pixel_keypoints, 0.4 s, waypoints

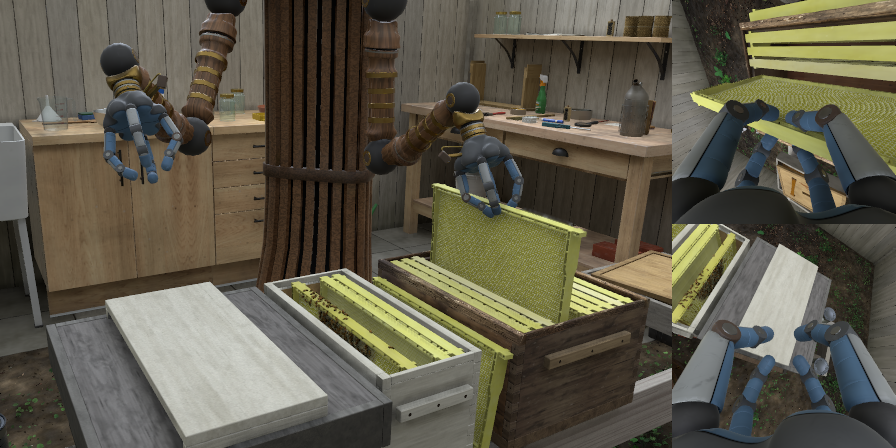R -386 -116 1331, 34 87 -37, -94 28 -19, 48, tips 0 -34 179, 34 0 179, 0 34 179, -34 0 178. L 381 -35 1525, 26 95 -17, -92 30 26, 24, tips 0 17 177, 25 2 177, -1 -27 177, -14 0 176. Camera 1319, 2 -96 -28

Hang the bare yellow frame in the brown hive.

R302375509329439509300451510t500499500i500500500m500500500r499500500 L642432508652505507663499509t500497498i484490491m509516491r505502497
